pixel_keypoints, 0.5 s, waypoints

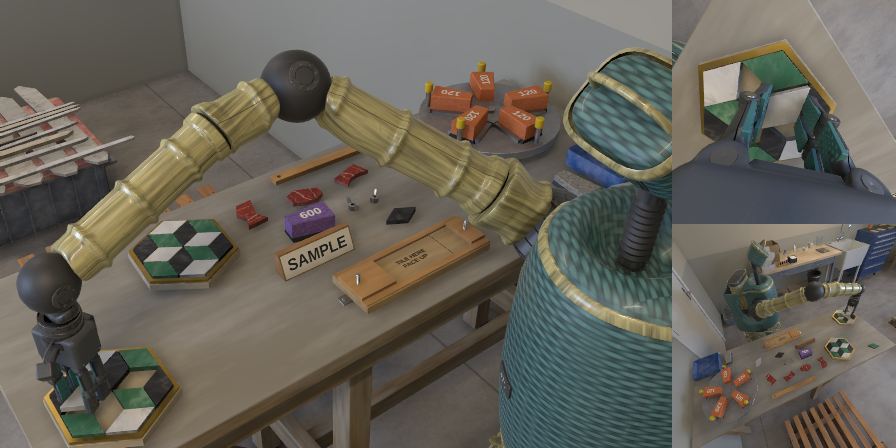R -404 265 1251, 0 79 62, -92 -24 32, 42. Base. Camera 1039, 0 -79 -62

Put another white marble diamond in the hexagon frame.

R232675505263761505233744504 B500500500
